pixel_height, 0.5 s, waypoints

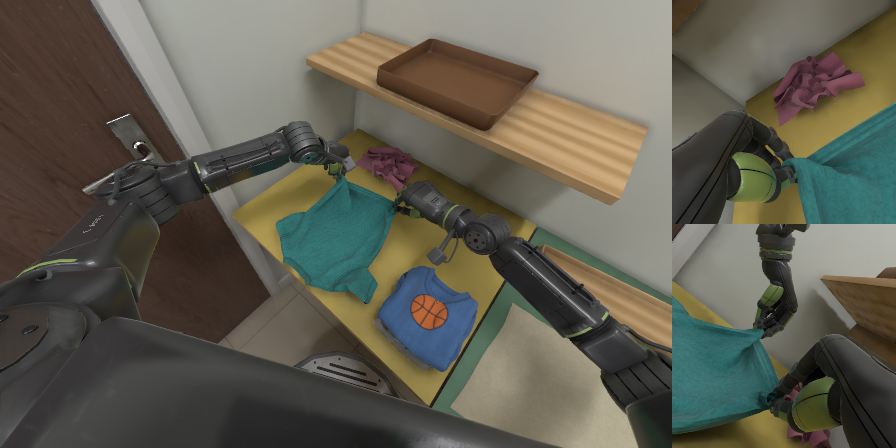R 157 506 411, -30 81 50, -55 -57 60, 0, tips 13 37 125, 17 51 126, 6 45 63, -10 43 56, -22 42 51. L 6 507 517, 5 100 7, -52 8 -85, 0, tips 18 -46 123, 21 -61 125, 3 -49 126, -13 -50 122, -28 -51 110. Base. Head 14 55. Camera 602, 0 82 57, 100 0 0

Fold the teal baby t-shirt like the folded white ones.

R397205084499498501500t503520493i503480491m500500500r500500500l501499500 L339177082499503501500t499487494i500508498m501506497r500500500l500499500 B500500500
